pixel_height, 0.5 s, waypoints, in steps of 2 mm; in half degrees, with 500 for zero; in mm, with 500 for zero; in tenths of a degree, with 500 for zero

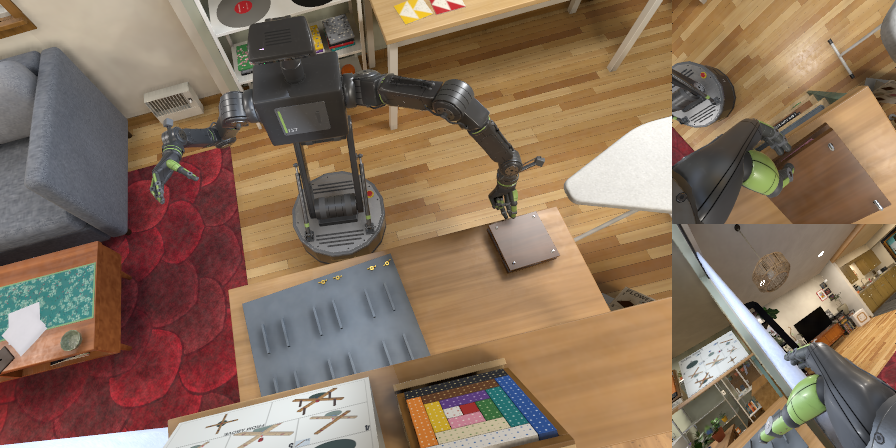R -632 1015 605, 67 8 -73, -68 -32 -66, 96, tips 15 -12 123, 21 106 124, 4 106 125, -13 107 122, -28 104 102. L 426 1320 581, 21 59 -78, 14 -81 -57, 21, tips 16 -38 121, 23 -72 126, 7 -75 128, -10 -43 56, -22 -42 51. Base. Camera 2226, -12 91 40, 99 14 0

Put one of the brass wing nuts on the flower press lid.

R177186605 L511204473500500500503t499509503i500505499m500508498r500503510l500501507
